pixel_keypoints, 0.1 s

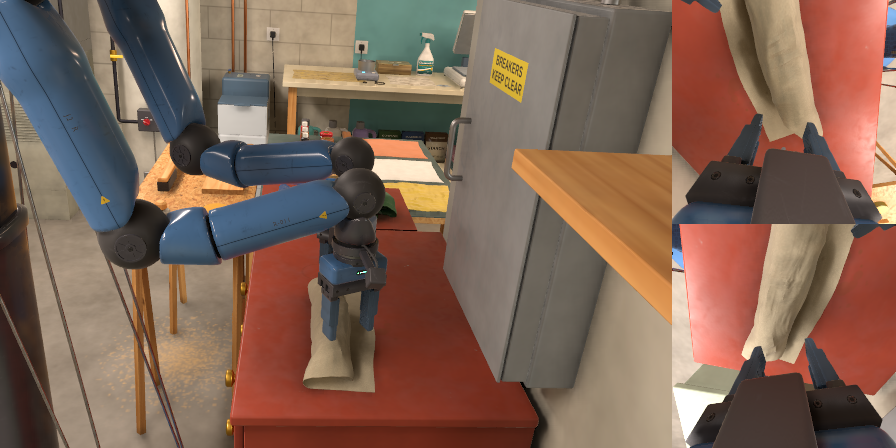R 20 161 966, -6 92 40, 87 -14 47, 58. L 13 94 1117, -7 91 40, -92 -21 34, 59. Base. Camera 1530, 6 -91 -40

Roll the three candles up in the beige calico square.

R522551492497663487535641497 L515482506493563509527580503 B500500500
